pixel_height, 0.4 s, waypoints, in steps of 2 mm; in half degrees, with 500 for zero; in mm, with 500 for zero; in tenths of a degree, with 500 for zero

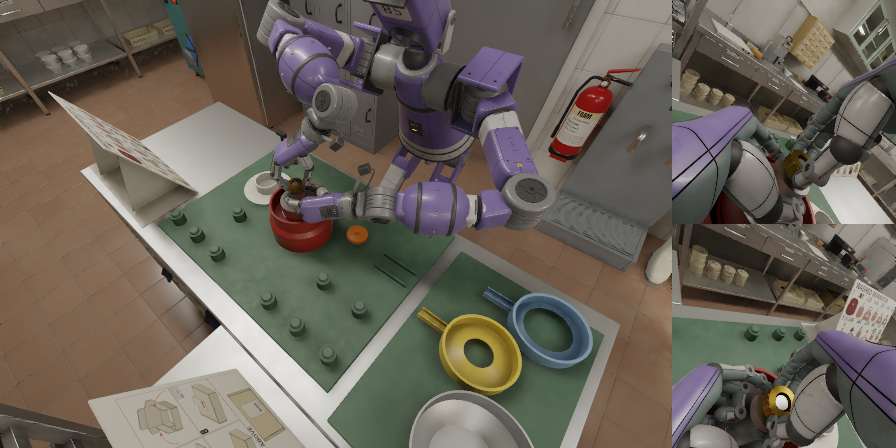R -118 538 582, 0 100 2, -100 0 -6, 28, tips 15 26 124, 24 69 125, 6 70 125, -10 43 55. L -116 567 578, -57 29 77, 80 0 59, 26, tips 15 -18 124, 15 -74 126, 6 -44 65, -10 -42 57. Base. Camera 1585, -3 77 64, 100 4 0

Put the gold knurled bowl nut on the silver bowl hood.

R294181524497480500493t500501500i500499500m500499500r500499501 L297191509500500500485t500493499i500508499m500499500r500501499 B500500500
